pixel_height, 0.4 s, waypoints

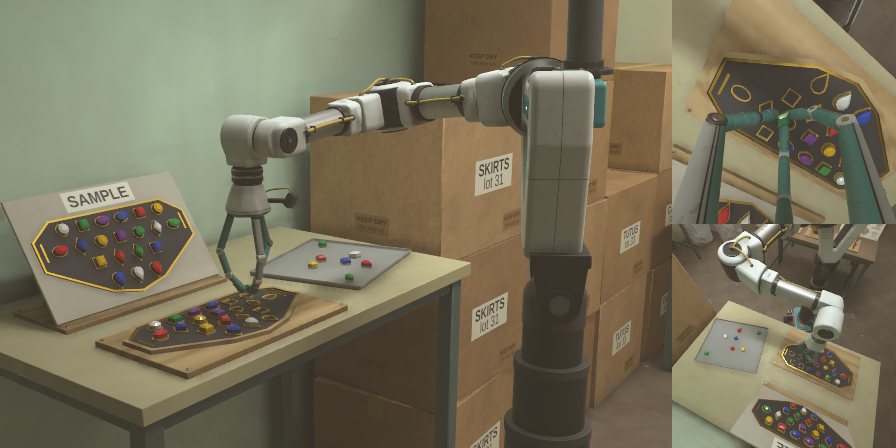R -165 508 1611, 0 100 0, -53 0 -85, 15, tips 0 -15 199, 12 7 199, -11 7 199. Base. Camera 569, 0 23 97, 100 0 0

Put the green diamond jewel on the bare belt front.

R242305039500506501486t500507498i492495497m508495497 B500500500
